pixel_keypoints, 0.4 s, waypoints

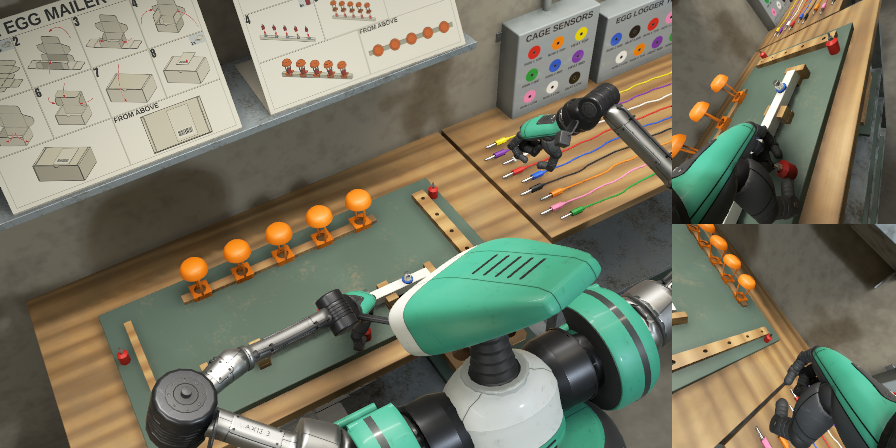R 404 -119 1645, 7 70 71, -79 -39 47, 10, tips 17 30 106, 18 65 108, 6 44 74, -10 40 66, -21 39 60. L 57 215 1573, 7 70 71, -25 71 -66, 17, tips 17 -24 106, 17 -69 107, 6 -44 74, -10 -40 66, -21 -39 59. Base. Camera 1306, -9 -70 -71

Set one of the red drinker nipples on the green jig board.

R700343500702417499687407501t500500500i501499500m500500500r500500499l500500500 L525606502526673503530654501t501495500i501505500m500500500r500500499l500500500 B500500500
